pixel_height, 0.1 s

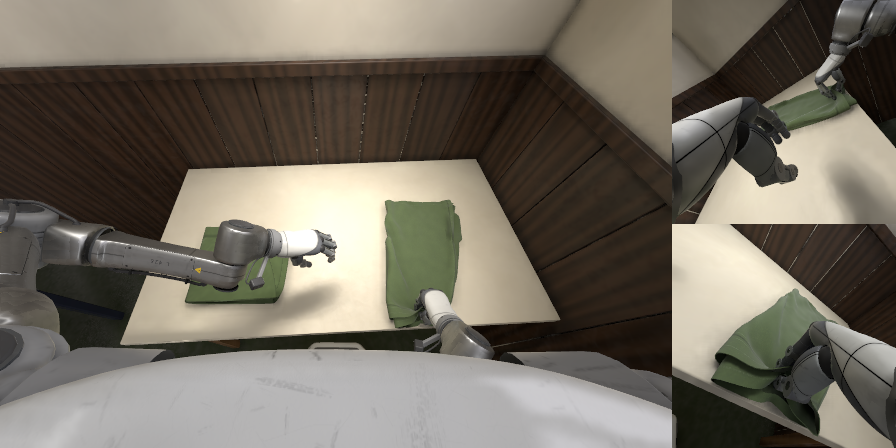R 254 742 174, 1 100 9, 1 -9 100, 0, tips 16 37 133, 25 52 135, 9 52 136, -11 51 131. L -47 599 267, 24 97 7, -92 25 -30, 43, tips 14 -21 134, 25 -80 135, 6 -80 135, -11 -80 131. Base. Camera 762, 0 84 54, 100 0 0

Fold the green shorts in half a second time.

R419310015504500500500t504534484i494480490m496488493r500501500 L318260163500500500499t500500500m500500500r500500500 B500500500
